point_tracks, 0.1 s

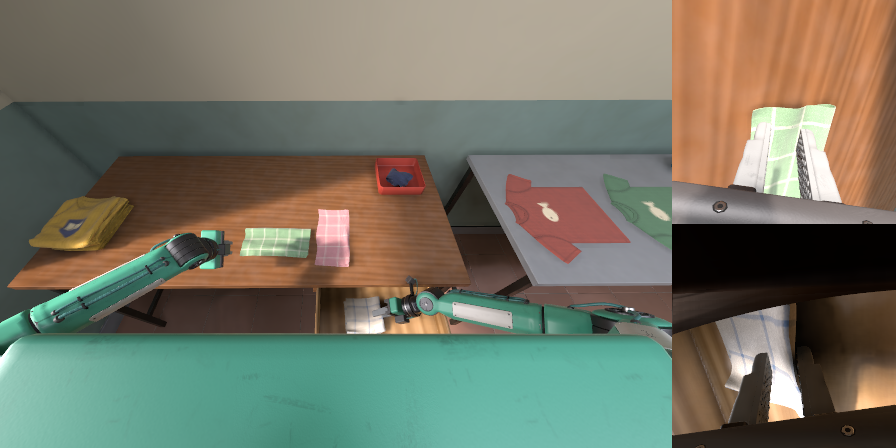R 153 324 815, -65 44 62, 76 38 53, 21. L -366 81 768, 0 7 100, 0 -100 7, 22. Base. Head 0 54. Camera 1537, 0 -58 -81
0: (405.9, 306.0, 0.740)
1: (373.8, 312.1, 0.804)
2: (381.4, 314.0, 0.825)
10: (207.0, 248.6, 0.648)
11: (227.3, 240.8, 0.769)
12: (226.9, 253.1, 0.767)
base: (0.000, 0.000, 0.000)
head: (0.001, 0.948)

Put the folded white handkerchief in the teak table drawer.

0: (406.2, 305.5, 0.737)
1: (373.0, 311.3, 0.796)
2: (381.2, 313.6, 0.822)
10: (207.0, 248.7, 0.648)
11: (227.3, 240.8, 0.769)
12: (226.9, 253.2, 0.767)
